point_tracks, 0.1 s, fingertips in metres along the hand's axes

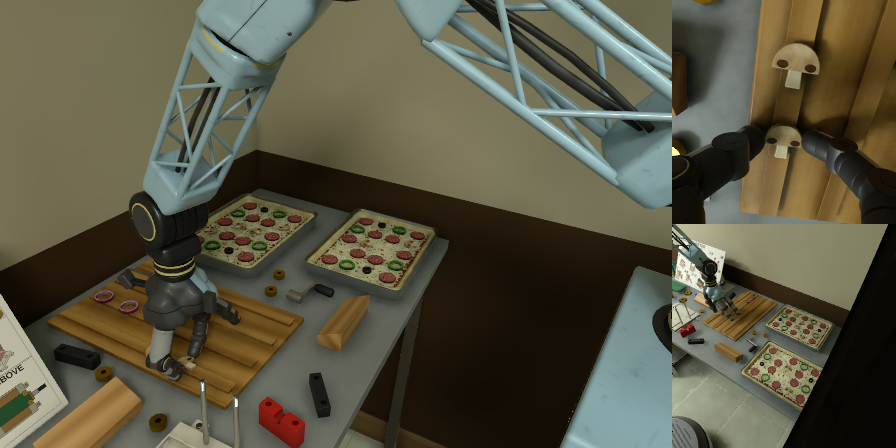R -256 226 824, -7 87 48, 32 -44 84, 31, tips 0 -28 176, 30 116 164, 0 25 178, -30 116 164. Camera 1515, 8 -88 -46
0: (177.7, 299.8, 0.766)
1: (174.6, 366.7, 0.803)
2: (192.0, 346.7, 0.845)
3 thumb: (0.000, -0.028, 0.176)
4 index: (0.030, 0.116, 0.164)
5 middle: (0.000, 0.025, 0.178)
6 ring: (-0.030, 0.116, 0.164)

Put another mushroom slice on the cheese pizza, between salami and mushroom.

0: (177.2, 296.4, 0.763)
1: (176.7, 360.6, 0.806)
2: (189.3, 346.5, 0.836)
3 thumb: (0.000, -0.027, 0.176)
4 index: (0.030, 0.111, 0.168)
5 middle: (0.000, 0.022, 0.177)
6 ring: (-0.030, 0.114, 0.166)
